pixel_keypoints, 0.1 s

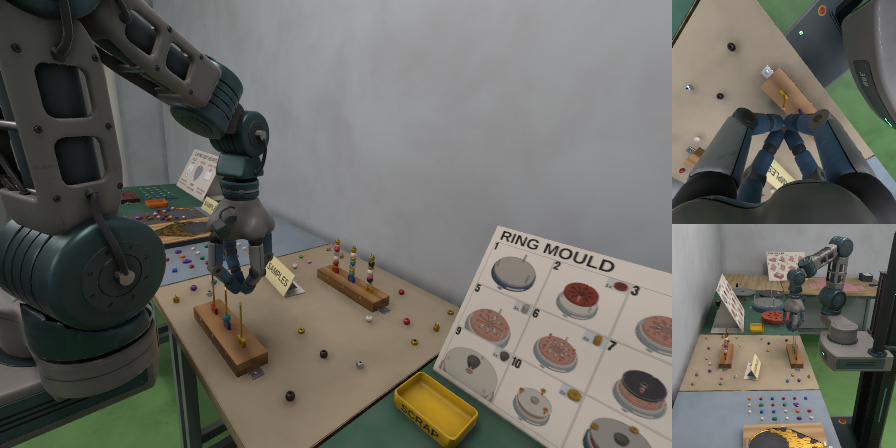R -169 105 589, -7 95 31, -69 -27 67, 8, tips 0 -14 157, 14 0 158, 0 13 157, -13 0 158. Base. Camera 442, 7 -95 -31

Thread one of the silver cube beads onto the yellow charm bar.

R405492496410589501404583492t500503499i492500496m500494497r509500496 B500500500
